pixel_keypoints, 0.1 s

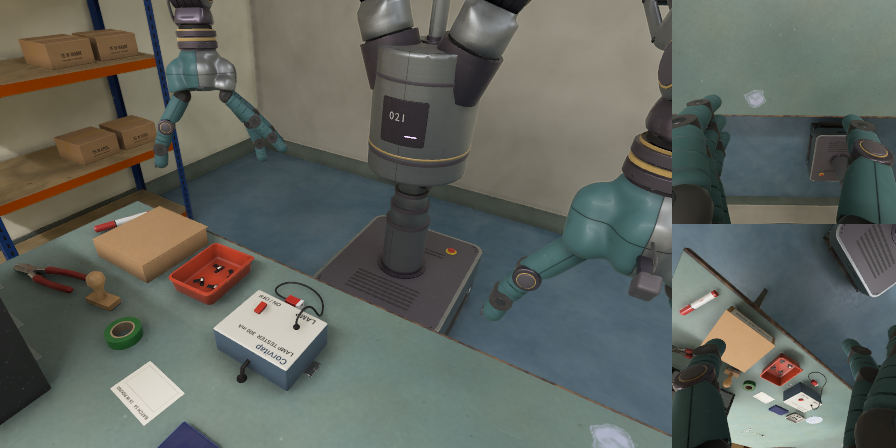R -298 -169 989, 1 91 42, 98 -10 20, 202, tips 0 -119 232, 37 164 206, 0 117 235, -37 165 206. L 332 153 541, -2 84 54, -85 -30 44, 202, tips 0 120 232, 37 -117 235, 0 -117 235, -37 -117 235. Camera 1347, 2 -84 -54

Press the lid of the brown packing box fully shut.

done
